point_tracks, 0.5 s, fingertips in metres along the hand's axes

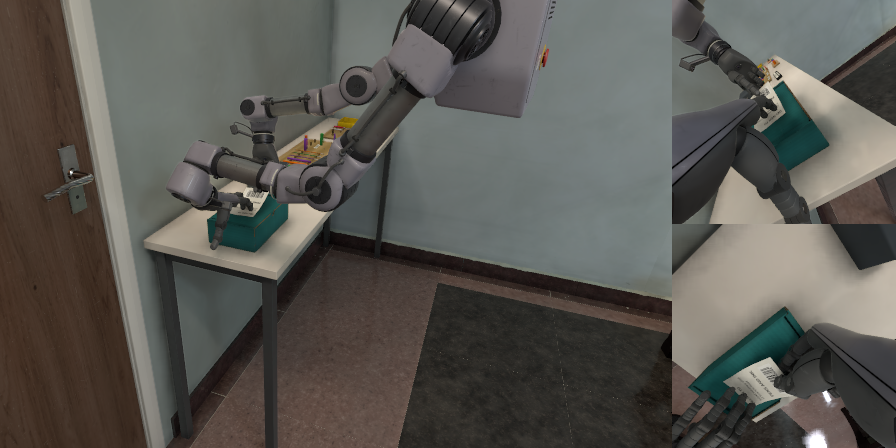R -224 -97 1305, -2 81 -58, 6 59 81, 0, tips 15 42 124, 21 53 125, 5 52 125, -12 42 56, -28 39 51. L -266 17 1177, 2 81 59, -31 56 -77, 96, tips 15 37 107, 29 -132 104, 5 -134 105, -19 -133 102, -45 -125 82. Base. Camera 624, 5 -89 -45
0: (260.7, 157.8, 1.375)
1: (255.0, 186.4, 1.296)
2: (256.4, 191.0, 1.313)
3 thumb: (0.015, 0.042, 0.124)
4 index: (0.021, 0.053, 0.125)
5 middle: (0.005, 0.052, 0.125)
6 ring: (-0.012, 0.042, 0.056)
7 little: (-0.028, 0.039, 0.051)
10: (223.1, 189.4, 1.106)
11: (219.1, 243.1, 1.132)
12: (241.1, 217.0, 1.221)
13 thumb: (0.015, 0.037, 0.107)
14 index: (0.029, -0.132, 0.104)
15 middle: (0.005, -0.134, 0.105)
16 ring: (-0.019, -0.133, 0.102)
17 little: (-0.045, -0.125, 0.082)
base: (0.000, 0.000, 0.000)

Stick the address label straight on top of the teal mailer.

0: (260.6, 158.0, 1.373)
1: (255.0, 186.8, 1.295)
2: (256.4, 191.4, 1.311)
3 thumb: (0.016, 0.052, 0.121)
4 index: (0.021, 0.048, 0.123)
5 middle: (0.005, 0.046, 0.123)
7 little: (-0.027, 0.039, 0.051)
10: (223.5, 197.6, 1.114)
11: (219.4, 250.7, 1.140)
12: (241.3, 224.3, 1.229)
13 thumb: (0.015, 0.037, 0.108)
17 little: (-0.045, -0.125, 0.083)
